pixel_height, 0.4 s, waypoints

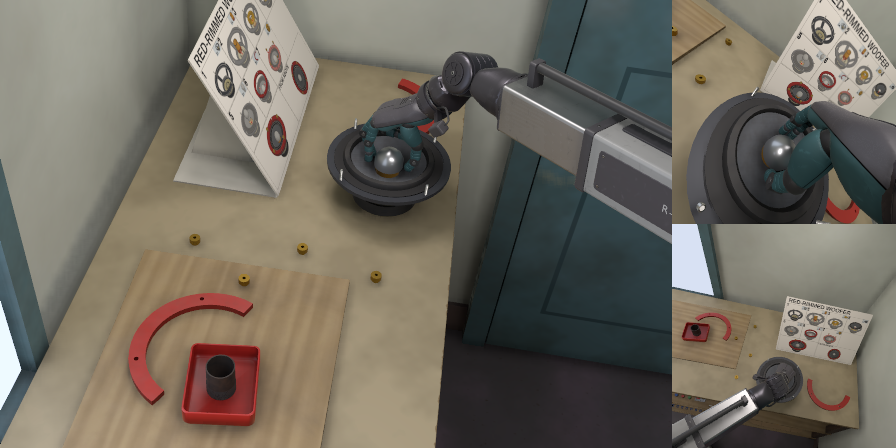R 157 967 1167, 3 100 0, -91 2 41, 56, tips 15 12 122, 24 83 123, 6 83 123, -8 31 79, -18 32 71. Base. Camera 1059, 5 70 72, 100 -7 0

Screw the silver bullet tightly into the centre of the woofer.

R388157093497396502501t500500500i500501500m500501500r500500499l500500500 B500500500
